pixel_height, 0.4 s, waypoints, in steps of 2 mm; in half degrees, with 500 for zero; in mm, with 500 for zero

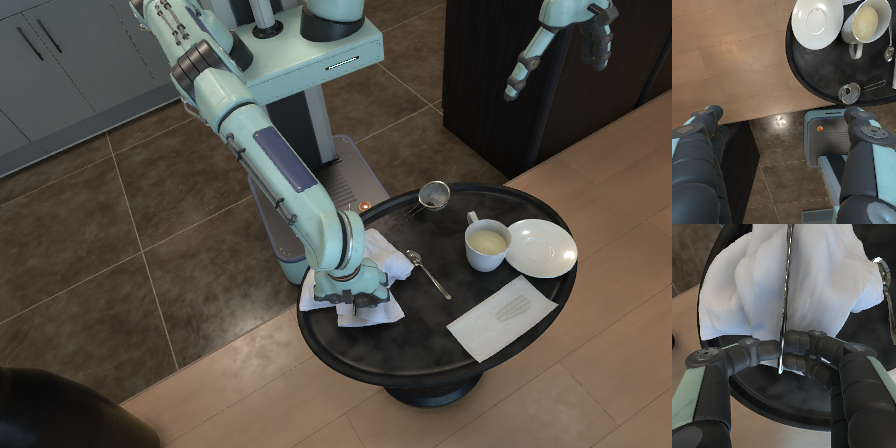R -83 770 405, 0 98 18, 100 0 1, 0, tips 0 -14 158, 15 9 160, -15 8 160. L 336 523 715, 0 100 0, -93 0 -37, 152, tips 0 92 177, 15 -91 178, -15 -91 178. Camera 1486, -13 78 61, 99 16 0

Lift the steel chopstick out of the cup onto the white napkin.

R355300352499501500499t500503499i500497498m500498499 L554072482
